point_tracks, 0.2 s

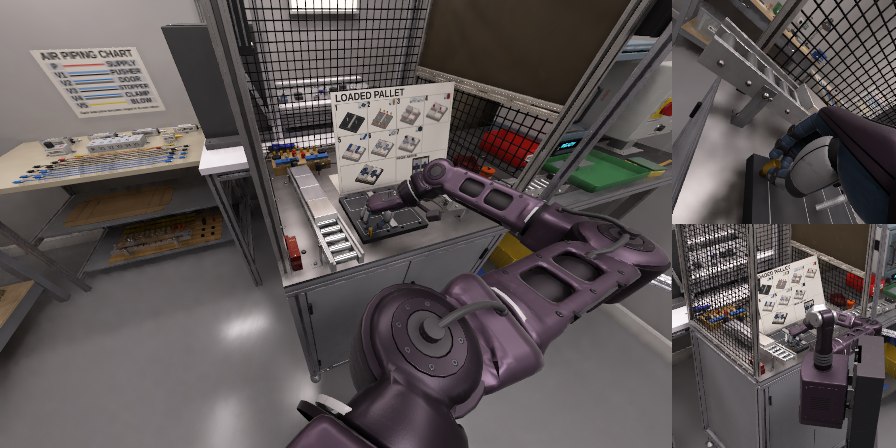R 91 10 582, -20 69 70, -97 -22 -7, 4, tips 13 29 104, 20 48 105, 6 44 105, -9 36 47, -19 35 43. Base. Head -60 43. Camera 449, 0 -73 -68
0: (386.8, 190.1, 0.498)
1: (374.5, 227.7, 0.582)
2: (365.5, 225.7, 0.581)
3: (0.013, 0.029, 0.104)
4: (0.020, 0.048, 0.105)
5: (0.006, 0.044, 0.105)
6: (-0.009, 0.036, 0.047)
7: (-0.019, 0.035, 0.043)
base: (0.000, 0.000, 0.000)
head: (-1.050, 0.751)

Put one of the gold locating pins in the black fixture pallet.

0: (386.7, 191.2, 0.501)
1: (373.7, 228.3, 0.585)
2: (366.3, 226.6, 0.583)
3: (0.013, 0.037, 0.102)
4: (0.019, 0.043, 0.104)
5: (0.005, 0.042, 0.104)
7: (-0.018, 0.036, 0.043)
